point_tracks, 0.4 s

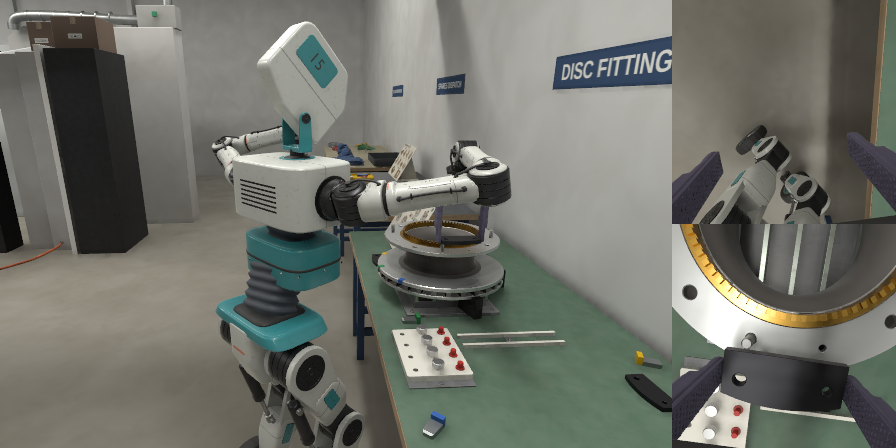R 374 41 1280, 1 96 28, 100 -2 4, 120. L -134 -85 1598, 1 96 28, 98 -6 18, 128. Base. Camera 665, -1 -96 -28
0: (461.6, 197.8, 1.247)
1: (435.8, 237.1, 1.277)
2: (481.4, 236.1, 1.283)
10: (298.6, 168.7, 1.564)
11: (318.9, 199.4, 1.611)
12: (279.8, 201.3, 1.584)
base: (0.000, 0.000, 0.000)

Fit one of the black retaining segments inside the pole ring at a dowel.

0: (460.2, 196.2, 1.258)
1: (437.9, 235.1, 1.289)
2: (476.6, 234.3, 1.293)
10: (298.5, 168.7, 1.564)
11: (318.8, 199.4, 1.611)
12: (279.7, 201.4, 1.584)
